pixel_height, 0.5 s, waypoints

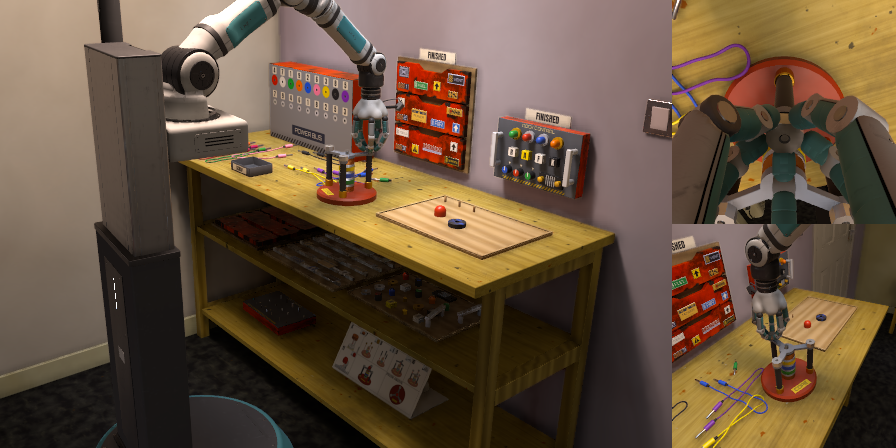R 110 546 2176, 0 100 0, -56 0 -83, 23, tips 0 -19 147, 19 -6 147, 12 16 147, -11 16 147, -19 -6 147. Base. Camera 704, 0 35 94, 100 -1 0

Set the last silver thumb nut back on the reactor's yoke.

R368145159500452500507t500495499i505499499m503504499r497504499l495498499 B500500500
